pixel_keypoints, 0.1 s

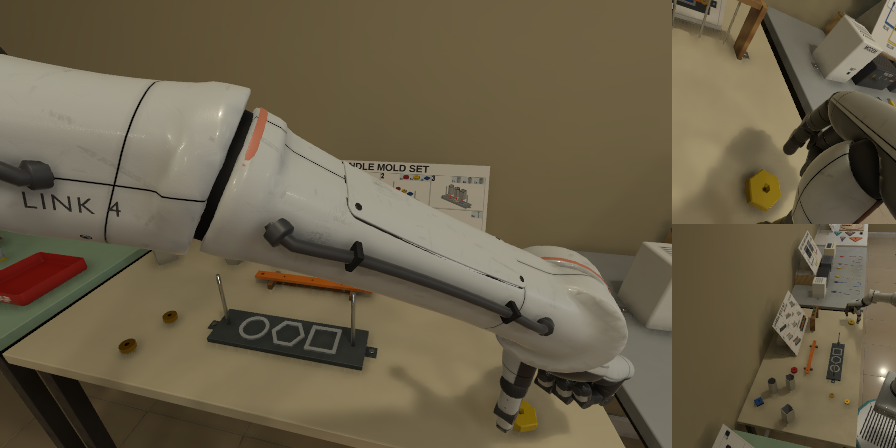R 284 255 463, 2 89 45, 82 -27 50, 62, tips 21 9 177, 21 123 178, 9 62 105, -14 57 94, -31 56 85. Base. Camera 495, -2 -90 -44

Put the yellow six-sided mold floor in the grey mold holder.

R710666503674776505701733500t500502500i500500500m501500500r500500500l500500500 B500500500
